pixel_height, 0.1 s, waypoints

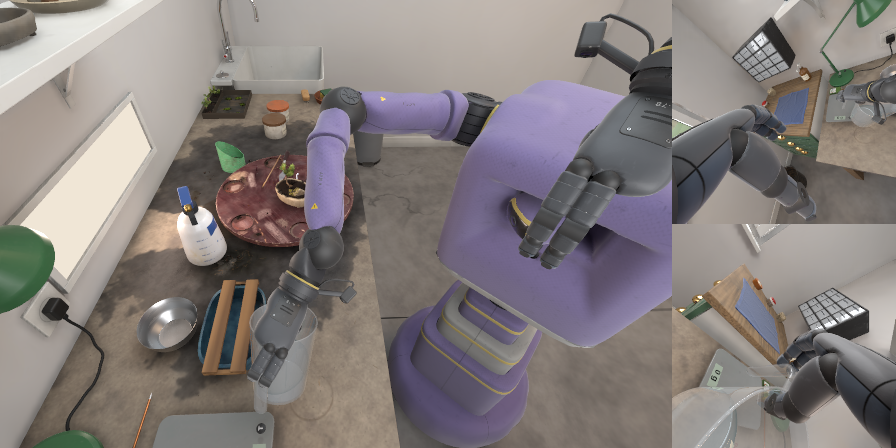R -101 527 214, -43 88 -22, -24 -34 -91, 39, tips 17 14 105, 26 69 106, 7 69 106. L 219 216 226, 1 100 0, 68 0 74, 83, tips 17 11 104, 26 -92 107, 7 -92 107. Camera 740, 1 71 71, 100 -1 0

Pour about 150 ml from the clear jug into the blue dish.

R271374212491474502485t502533489i500475492m500486497 L561217524500500500500
